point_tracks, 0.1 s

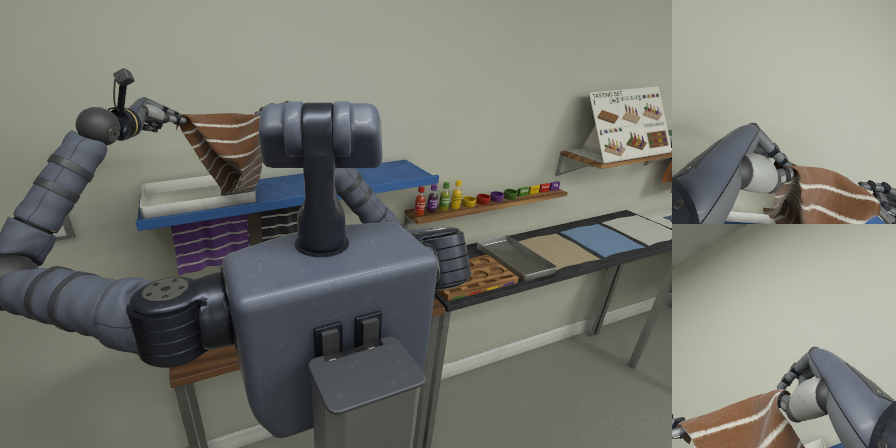R -194 -270 1037, -95 -7 31, 20 -88 43, 0, tips 16 40 123, 17 54 124, 6 45 63, -10 43 56, -22 42 51. L -368 -249 973, 68 4 73, 57 59 -57, 0, tips 14 -41 125, 17 -52 126, 6 -45 63, -11 -43 56, -22 -42 51. Base. Camera 1816, -1 -89 -45
0: (302.0, 114.9, 1.000)
1: (256.8, 118.7, 1.033)
2: (259.0, 112.6, 1.042)
3: (0.016, 0.040, 0.123)
4: (0.017, 0.054, 0.124)
5: (0.006, 0.045, 0.063)
6: (-0.010, 0.043, 0.056)
7: (-0.022, 0.042, 0.051)
10: (125.5, 104.8, 0.886)
11: (180.6, 119.2, 0.968)
12: (177.5, 115.5, 0.979)
13: (0.014, -0.041, 0.125)
14: (0.017, -0.052, 0.126)
15: (0.006, -0.045, 0.063)
16: (-0.011, -0.043, 0.056)
17: (-0.022, -0.042, 0.051)
base: (0.000, 0.000, 0.000)

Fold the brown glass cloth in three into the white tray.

0: (297.3, 107.0, 0.988)
1: (251.7, 111.1, 1.021)
2: (254.0, 104.9, 1.029)
3: (0.016, 0.045, 0.121)
4: (0.017, 0.049, 0.122)
7: (-0.021, 0.041, 0.052)
10: (117.7, 98.6, 0.870)
11: (173.7, 111.3, 0.955)
12: (170.2, 107.5, 0.966)
13: (0.016, -0.051, 0.122)
14: (0.018, -0.041, 0.122)
17: (-0.021, -0.042, 0.051)
base: (0.000, 0.000, -0.001)
